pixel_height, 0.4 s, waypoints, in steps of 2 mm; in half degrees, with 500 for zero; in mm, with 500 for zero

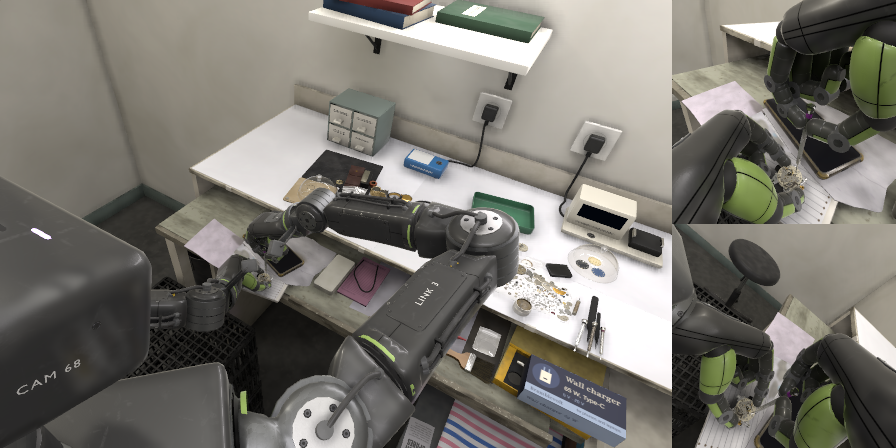R -110 652 609, -7 100 7, -86 -9 50, 0, tips 18 38 106, 19 52 108, 7 45 63, -11 43 56, -22 42 51. L -118 709 597, 56 72 41, 50 10 -86, 13, tips 16 -27 124, 15 -65 125, 7 -43 70, -10 -41 62, -21 -39 57. Camera 1544, 5 67 74, 100 -7 0

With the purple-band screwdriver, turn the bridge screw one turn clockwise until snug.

R265256445500508500500t501504499i501495497r500500500l500500500 L261277417500500500487t499497499i500504499m500500500r500500500l500500500
